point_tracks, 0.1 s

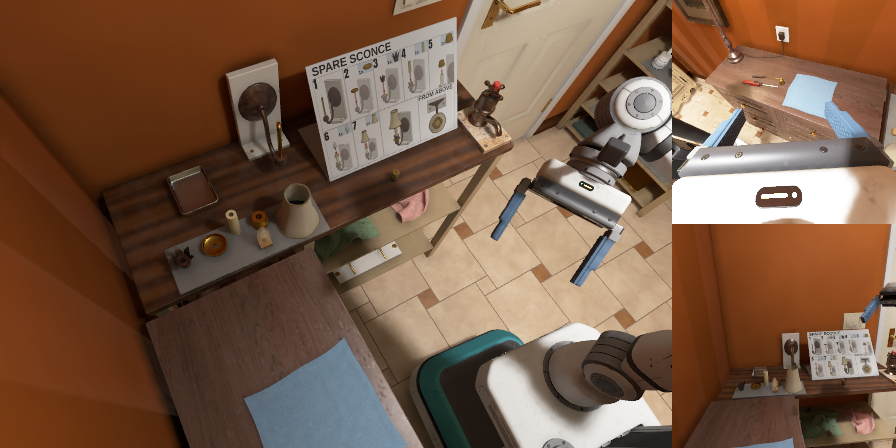R 282 42 600, -48 86 15, -84 -50 22, 110. Base. Camera 962, 7 -45 -89
0: (585.7, 177.5, 0.581)
1: (581.6, 277.8, 0.586)
2: (494.2, 229.5, 0.614)
base: (0.000, 0.000, 0.000)

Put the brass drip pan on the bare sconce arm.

0: (585.5, 177.7, 0.582)
1: (581.5, 278.0, 0.586)
2: (494.0, 229.8, 0.614)
base: (0.047, 0.001, 0.041)
